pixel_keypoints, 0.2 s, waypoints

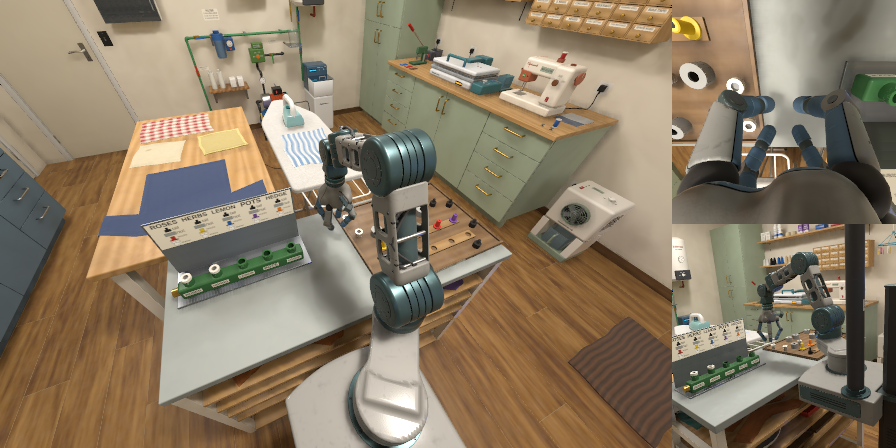R -4 -13 847, 0 70 71, -93 -26 25, 41, tips 0 -30 158, 30 0 157, 0 30 158, -30 0 157. Base. Head -23 46. Camera 704, 0 -70 -72

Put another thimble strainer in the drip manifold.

R506440544514484539496476541t500500500i500500500m500500500r501500500 B500500500
